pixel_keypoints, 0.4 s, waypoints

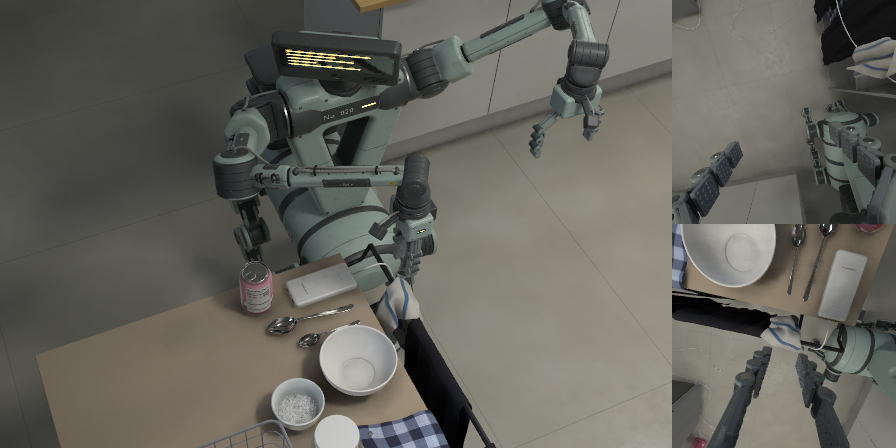R 137 70 1864, -2 64 77, -41 -71 58, 38. L 465 -161 1952, -2 64 77, -91 30 -28, 116. Camera 2458, 2 -64 -77

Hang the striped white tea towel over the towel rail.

done
